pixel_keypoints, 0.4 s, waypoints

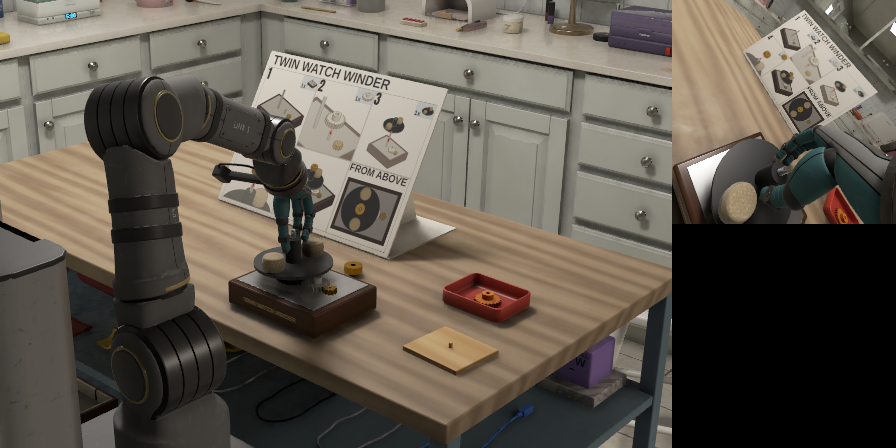R -63 22 1645, -1 93 37, 40 -33 85, 37, tips 13 14 105, 20 64 106, 6 64 105. Base. Camera 732, 0 -93 -37

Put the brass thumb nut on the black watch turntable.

R455382489451508491465484494t500500500i500500500m500500500 B500500500
